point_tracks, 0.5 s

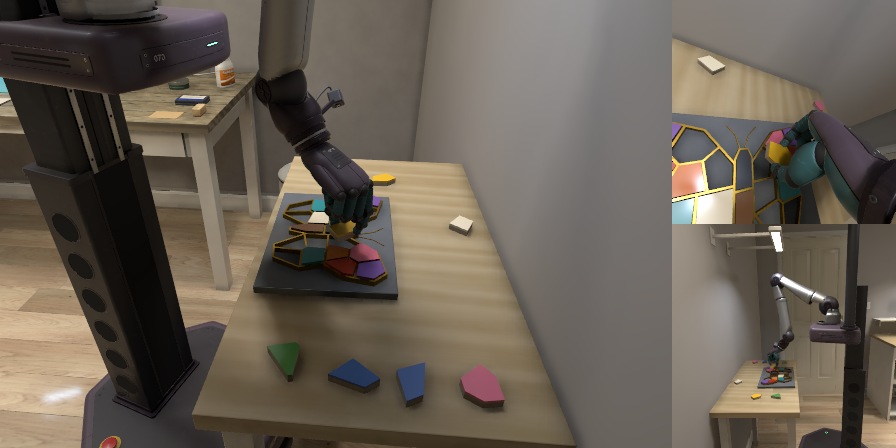R 19 -1 695, 0 84 54, 81 32 -49, 17, tips 15 23 124, 15 65 126, 6 44 64, -10 41 57, -21 40 52. Base. Camera 444, 2 -84 -54
0: (348.1, 154.4, 0.630)
1: (337.3, 218.9, 0.704)
2: (356.1, 226.2, 0.686)
3: (0.015, 0.023, 0.124)
4: (0.015, 0.065, 0.126)
5: (0.006, 0.044, 0.064)
6: (-0.010, 0.041, 0.057)
7: (-0.021, 0.040, 0.052)
base: (0.000, 0.000, 0.000)

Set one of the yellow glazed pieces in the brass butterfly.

0: (346.9, 144.1, 0.710)
1: (342.4, 203.5, 0.783)
2: (347.7, 209.3, 0.766)
3: (0.016, 0.033, 0.122)
4: (0.016, 0.055, 0.123)
5: (0.006, 0.045, 0.063)
6: (-0.011, 0.042, 0.056)
7: (-0.021, 0.041, 0.051)
